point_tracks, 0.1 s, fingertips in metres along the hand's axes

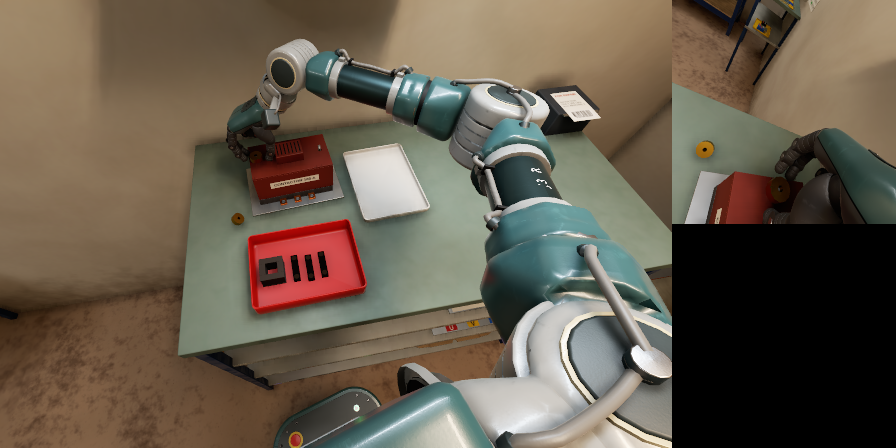R -172 -149 670, 1 54 84, -99 -11 8, 37, tips 15 20 124, 23 73 125, 6 73 125, -10 40 65, -22 40 58. Base. Head -24 57. Camera 605, 0 -54 -84
0: (240.6, 105.9, 0.569)
1: (268.2, 154.9, 0.667)
2: (242.3, 152.4, 0.672)
3 thumb: (0.015, 0.020, 0.124)
4 index: (0.023, 0.073, 0.125)
5 middle: (0.006, 0.073, 0.125)
6 ring: (-0.010, 0.040, 0.065)
7 little: (-0.022, 0.040, 0.058)
base: (0.000, 0.000, 0.000)
head: (-0.422, 1.001)

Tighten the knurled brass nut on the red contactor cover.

0: (240.6, 106.4, 0.569)
1: (268.1, 151.6, 0.674)
2: (241.3, 156.5, 0.666)
5 middle: (0.006, 0.072, 0.125)
6 ring: (-0.010, 0.040, 0.066)
7 little: (-0.022, 0.039, 0.058)
